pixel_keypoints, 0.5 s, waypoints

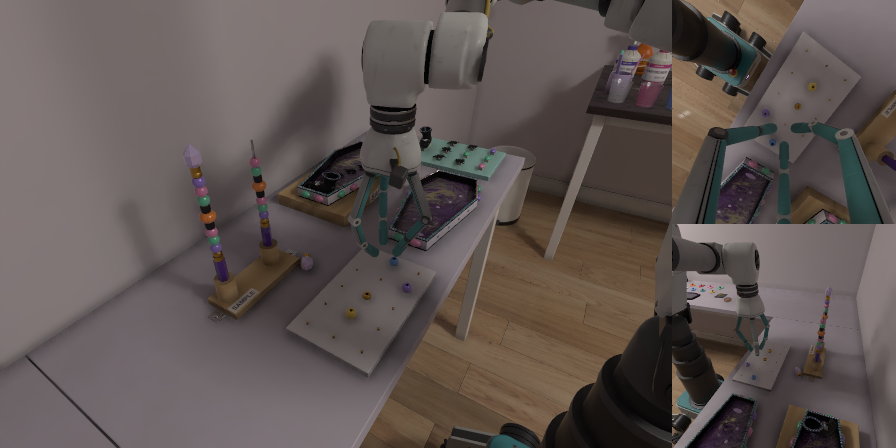R 80 36 631, 3 82 57, -87 -27 42, 25, tips 0 -19 199, 16 9 199, -16 10 200. Camera 492, -3 -82 -57

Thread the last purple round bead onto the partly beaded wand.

R576488533584584528556570530t500500500i500500500m501500500
